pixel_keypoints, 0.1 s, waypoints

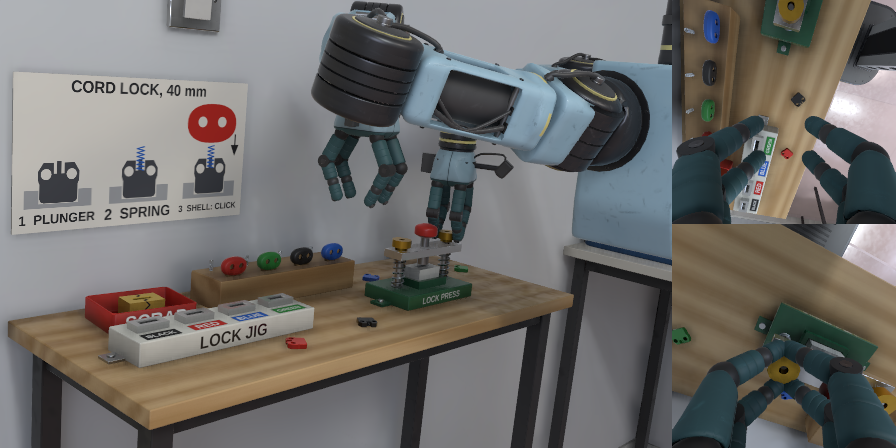R 179 12 1354, -9 98 20, -35 15 -92, 0, tips 19 -4 130, 19 5 130, -19 5 130, -19 -5 130. L 33 -43 1152, -9 98 19, 85 17 -50, 35, tips 19 26 131, 19 -26 131, -19 -25 132, -19 26 132. Base. Camera 360, 9 -98 -19

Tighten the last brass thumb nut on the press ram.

R618399500613508499607510501t499493501i500505500m500505500r500495500 L532321500543457499505447501t500500500i500500500m500501500r500500500 B500500500
